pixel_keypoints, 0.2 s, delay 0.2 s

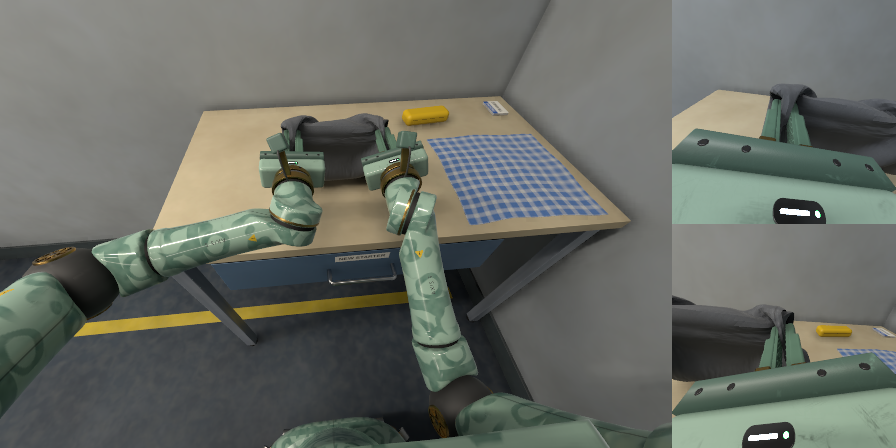R 98 -183 529, -10 -80 59, 95 -25 -18, 7. L -88 -174 515, -11 -80 59, 99 -3 15, 10. Base. Head -6 52. Camera 1266, 0 -62 -79

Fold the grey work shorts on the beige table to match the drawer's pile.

R564459470544401485555397487 L458467471463403486451403487 B500500500
